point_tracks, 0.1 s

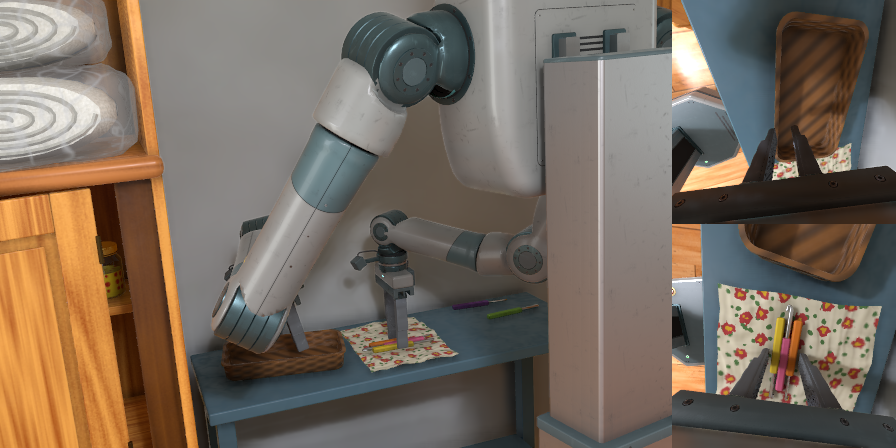R 141 259 1654, 8 97 22, -26 -20 95, 50. L -76 245 1534, 27 86 43, -30 -35 89, 26. Base. Camera 650, -8 -97 -22
0: (393.3, 286.8, 1.628)
1: (402.2, 342.3, 1.621)
2: (391.6, 331.7, 1.688)
10: (281.8, 292.6, 1.482)
11: (296.1, 334.0, 1.554)
12: (301.6, 344.7, 1.514)
base: (0.000, 0.000, 0.000)

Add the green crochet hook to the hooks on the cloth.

0: (395.4, 277.4, 1.618)
1: (403.4, 333.1, 1.618)
2: (392.4, 321.4, 1.683)
